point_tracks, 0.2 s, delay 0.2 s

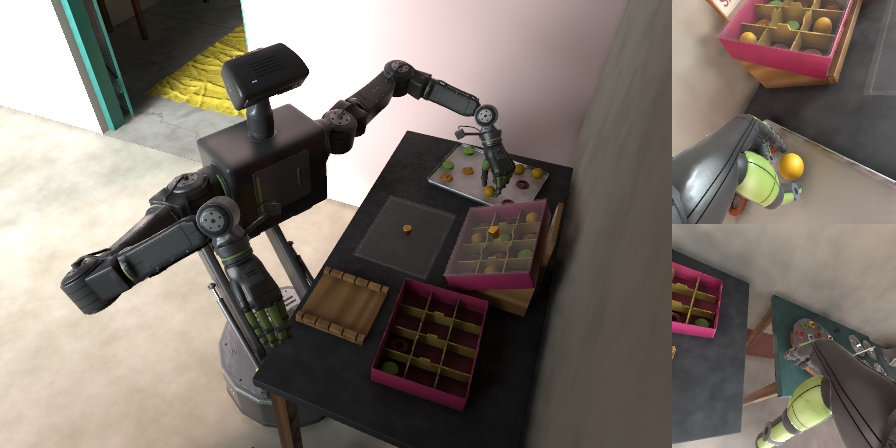R -131 177 999, 2 72 69, 61 54 -58, 96, tips 15 -12 123, 21 106 124, 4 106 125, -13 107 122, -28 104 102. L 478 -111 1583, 1 73 68, -39 -62 68, 27, tips 16 -18 125, 15 -75 125, 6 -44 74, -10 -40 66, -22 -39 60. Base. Camera 1053, -2 -72 -69
0: (260.7, 273.6, 0.916)
1: (252.3, 295.4, 1.032)
2: (284.4, 333.6, 0.965)
3: (0.015, -0.012, 0.123)
4: (0.021, 0.106, 0.124)
5: (0.004, 0.106, 0.125)
6: (-0.013, 0.107, 0.122)
7: (-0.028, 0.104, 0.102)
10: (497.5, 155.2, 1.501)
11: (485.3, 182.9, 1.598)
12: (494.2, 191.5, 1.567)
13: (0.016, -0.018, 0.125)
14: (0.015, -0.075, 0.125)
15: (0.006, -0.044, 0.074)
16: (-0.010, -0.040, 0.066)
17: (-0.022, -0.039, 0.060)
base: (0.000, 0.000, 0.000)

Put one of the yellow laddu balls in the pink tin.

0: (260.6, 273.7, 0.916)
1: (252.2, 295.5, 1.032)
2: (284.3, 333.7, 0.965)
10: (497.0, 156.4, 1.504)
11: (485.3, 184.3, 1.600)
12: (493.3, 192.1, 1.572)
13: (0.015, -0.022, 0.124)
14: (0.015, -0.071, 0.125)
15: (0.006, -0.044, 0.075)
17: (-0.021, -0.039, 0.059)
